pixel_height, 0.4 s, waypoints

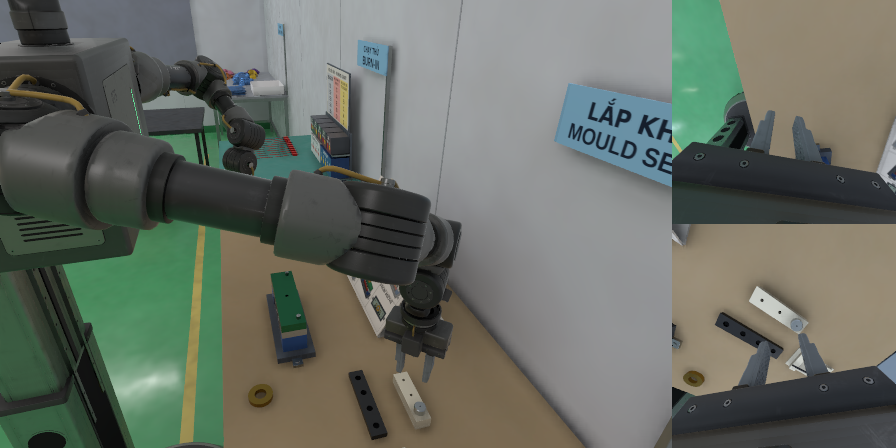R 147 606 561, 0 100 1, 89 0 -47, 40. L -272 586 1102, 0 100 0, 100 0 -9, 26. Base. Camera 728, 0 46 89, 100 0 0

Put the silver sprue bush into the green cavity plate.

R421391078500505500500 L246226142501500500500 B500500500
